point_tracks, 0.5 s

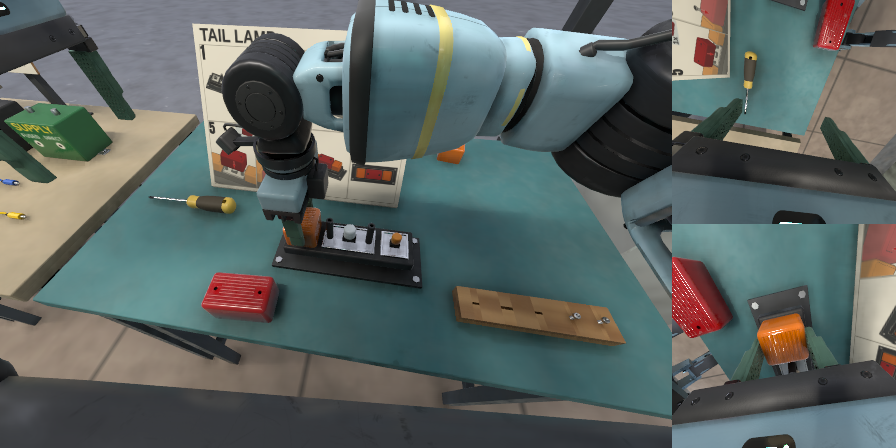R -55 -2 391, 2 60 80, 16 -79 59, 55. L -281 -98 267, 0 62 79, -15 78 -61, 110. Base. Head 4 52. Camera 384, 0 -62 -79
0: (288.2, 162.7, 0.295)
1: (295.5, 240.9, 0.369)
2: (306.6, 204.4, 0.413)
10: (-56.0, -16.9, 0.173)
11: (27.8, 172.5, 0.227)
12: (122.9, 106.4, 0.307)
base: (0.000, 0.000, 0.000)
head: (0.064, 0.907)

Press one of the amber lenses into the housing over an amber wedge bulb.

0: (294.3, 163.2, 0.301)
1: (299.6, 238.7, 0.376)
2: (309.3, 206.4, 0.417)
10: (-55.5, -16.8, 0.173)
11: (28.1, 172.4, 0.227)
12: (123.1, 106.4, 0.307)
